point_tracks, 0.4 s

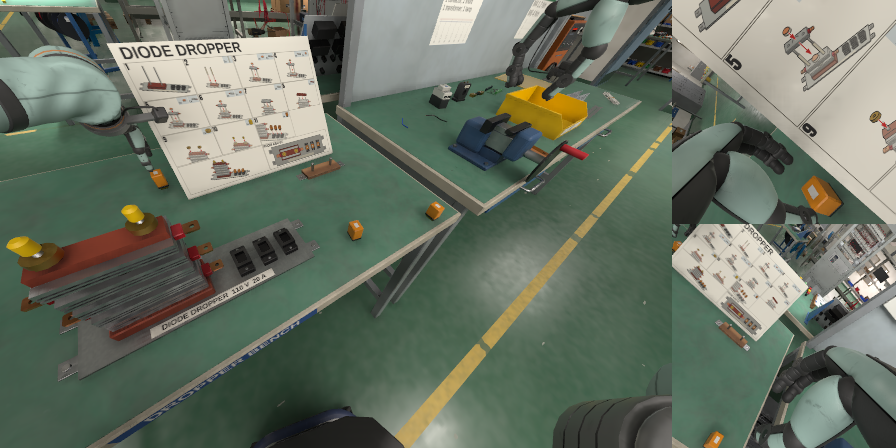R 252 -179 285, -9 65 76, -48 -69 54, 32, tips 12 17 104, 20 62 105, 5 62 105. L -416 -142 492, -9 65 76, 58 65 -48, 44, tips 12 -11 105, 20 -68 105, 5 -68 106. Base. Camera 397, 9 -65 -76
0: (637.9, -73.7, 0.194)
1: (553.6, 89.6, 0.271)
2: (514.2, 75.0, 0.299)
3: (0.012, 0.017, 0.104)
4: (0.020, 0.062, 0.105)
5: (0.005, 0.062, 0.105)
10: (108.9, 100.2, 0.401)
11: (148.2, 166.0, 0.476)
12: (143.1, 150.9, 0.507)
13: (0.012, -0.011, 0.105)
14: (0.020, -0.068, 0.105)
15: (0.005, -0.068, 0.106)
base: (0.000, 0.000, 0.000)

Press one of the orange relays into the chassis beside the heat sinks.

0: (638.1, -73.7, 0.194)
1: (553.7, 89.7, 0.271)
2: (514.2, 74.9, 0.299)
3: (0.013, 0.017, 0.104)
10: (116.3, 110.0, 0.416)
11: (153.7, 172.2, 0.491)
12: (148.3, 157.4, 0.523)
